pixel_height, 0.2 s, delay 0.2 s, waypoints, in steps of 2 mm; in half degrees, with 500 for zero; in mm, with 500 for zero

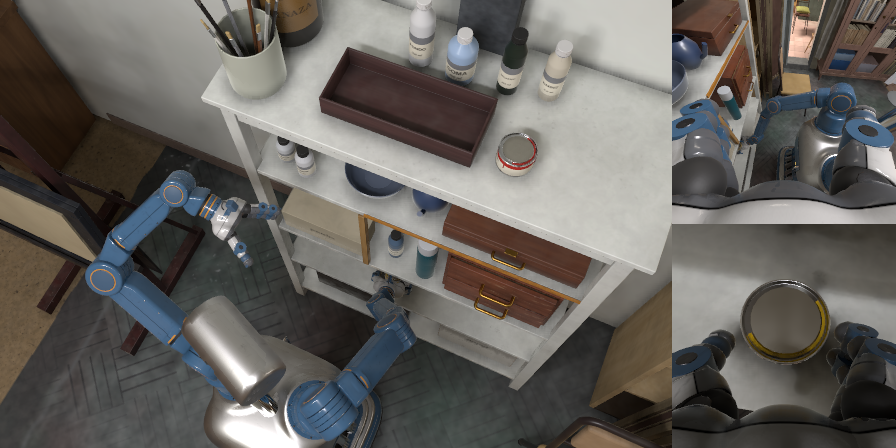R 30 2368 796, 23 69 68, 95 0 -32, 93, tips 0 -59 116, 15 57 118, -15 57 117. L -298 1519 629, 82 40 -40, -38 -14 -91, 115, tips 0 72 116, 15 -71 117, -15 -71 117. Camera 2871, -7 92 39, 100 7 0

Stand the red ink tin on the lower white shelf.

R386294265500500500500t500500500i500500500m500500500 L258234676
